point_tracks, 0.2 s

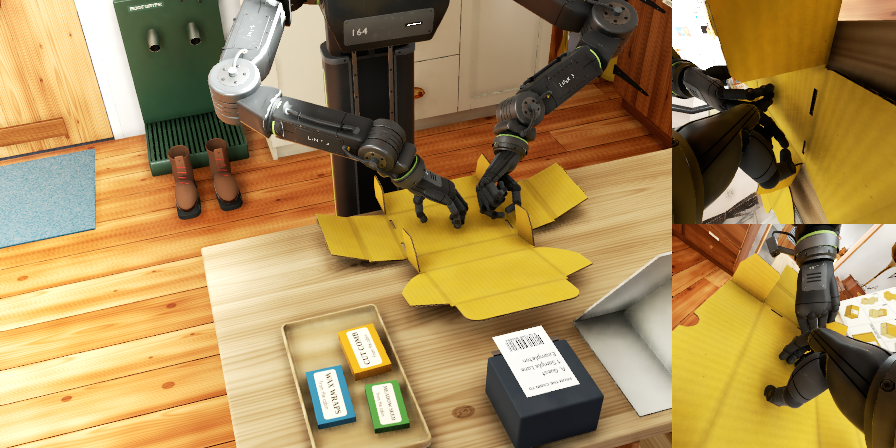R 190 -12 1421, 8 78 62, 100 -5 -6, 42, tips 15 15 103, 18 68 105, 4 71 105, -11 73 102, -24 74 91. L 311 -12 1395, 33 92 -19, 94 -32 7, 0, tips 14 -29 89, 16 -44 93, 6 -38 53, -9 -36 47, -18 -35 43. Base. Camera 896, -7 -78 -62
0: (436.9, 163.6, 1.347)
1: (419.8, 217.7, 1.423)
2: (453.3, 215.9, 1.420)
3: (0.015, 0.015, 0.103)
4: (0.018, 0.068, 0.105)
5: (0.004, 0.071, 0.105)
6: (-0.011, 0.073, 0.102)
7: (-0.024, 0.074, 0.091)
10: (480.7, 156.8, 1.417)
11: (509.8, 214.5, 1.395)
12: (499.6, 218.1, 1.394)
13: (0.014, -0.029, 0.089)
14: (0.016, -0.044, 0.093)
15: (0.006, -0.038, 0.053)
16: (-0.009, -0.036, 0.047)
17: (-0.018, -0.035, 0.043)
base: (0.000, 0.000, 0.000)

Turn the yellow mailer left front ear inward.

0: (436.1, 168.1, 1.351)
1: (416.5, 221.8, 1.428)
2: (454.3, 220.2, 1.424)
3: (0.013, 0.008, 0.104)
4: (0.018, 0.071, 0.105)
10: (480.6, 157.2, 1.417)
11: (512.8, 213.9, 1.396)
12: (496.4, 219.7, 1.394)
13: (0.014, -0.019, 0.090)
14: (0.014, -0.057, 0.092)
15: (0.006, -0.036, 0.058)
16: (-0.009, -0.035, 0.050)
17: (-0.018, -0.034, 0.045)
